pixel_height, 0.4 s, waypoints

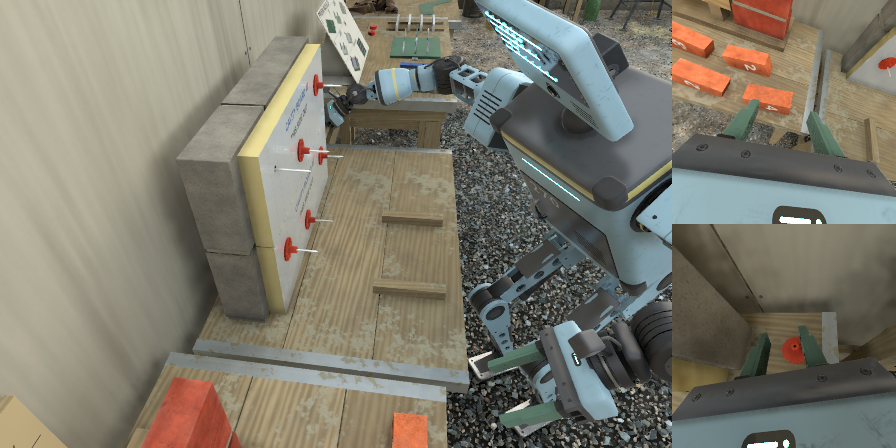R -114 761 1410, -80 59 -8, -10 0 99, 40. L 211 574 307, -79 61 6, 7 -1 100, 68. Base. Camera 862, -2 65 76, 100 4 0

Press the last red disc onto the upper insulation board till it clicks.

R310138064500501499500 L503390288 B500500500
